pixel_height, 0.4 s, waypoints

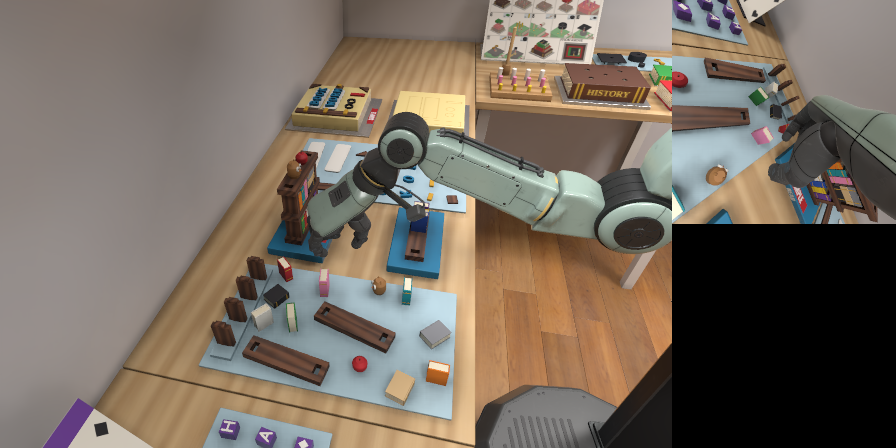R -13 579 598, 4 96 27, -97 10 -22, 28, tips 19 23 149, 19 89 150, 8 52 89, -13 49 80. Camera 690, -2 66 75, 100 3 0

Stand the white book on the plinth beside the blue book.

R268285100488457508501t501499500i500500500m500500499r500500500
